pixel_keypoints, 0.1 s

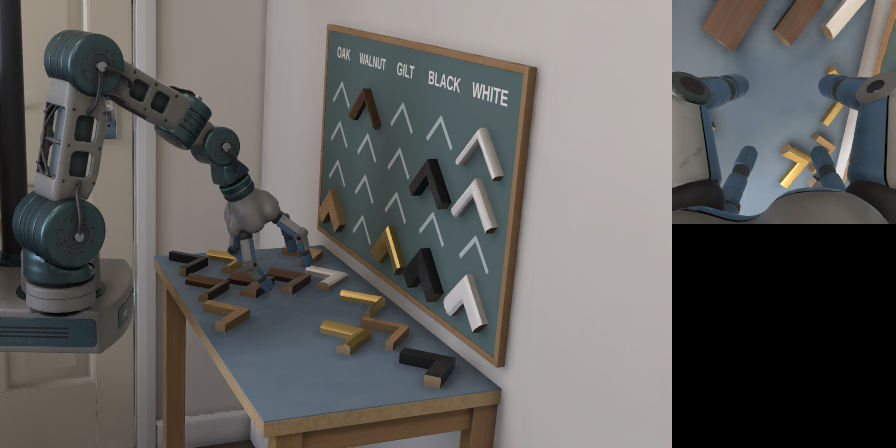R -107 74 1758, 41 82 41, 85 -17 -51, 99, tips 0 -59 157, 59 0 157, 0 59 158, -59 0 158. Base. Camera 641, 5 -96 -27

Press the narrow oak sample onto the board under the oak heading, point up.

R405478496396567492452562494t500500500i499500500m500500500r500500500 B500500500
